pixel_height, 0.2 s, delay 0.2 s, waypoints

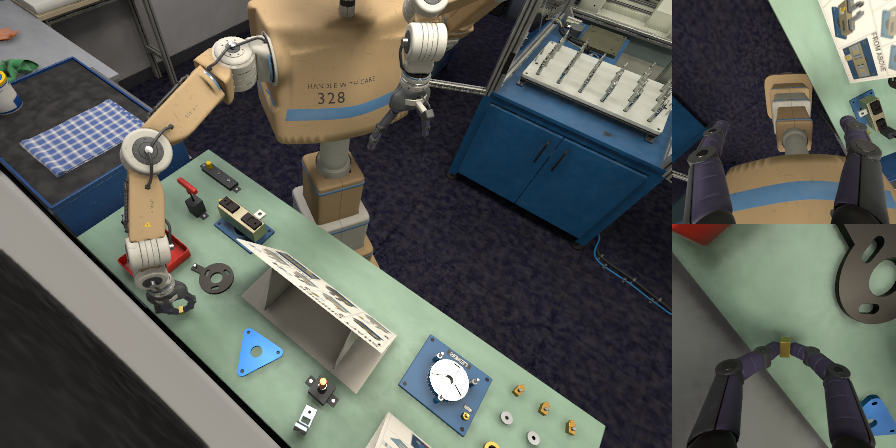R -370 973 373, 0 100 0, 94 0 33, 7, tips 0 -11 146, 0 12 146. L 188 588 670, 0 100 0, -93 0 -38, 126, tips 0 75 146, 0 -74 147. Base. Camera 1004, 5 82 57, 100 -6 0

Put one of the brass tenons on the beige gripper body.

R197296101501451500493t500510496i500484493 L398137416500500500500 B500500500
